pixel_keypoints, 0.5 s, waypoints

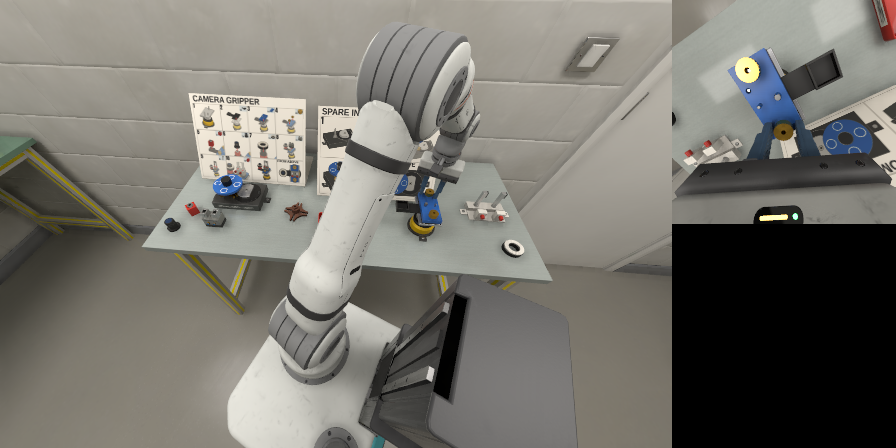R 291 -100 729, 0 62 79, -88 -37 29, 32. Base. Head -62 52. Camera 632, 0 -62 -79

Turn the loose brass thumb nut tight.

R606404499599448517585454482 B500500500
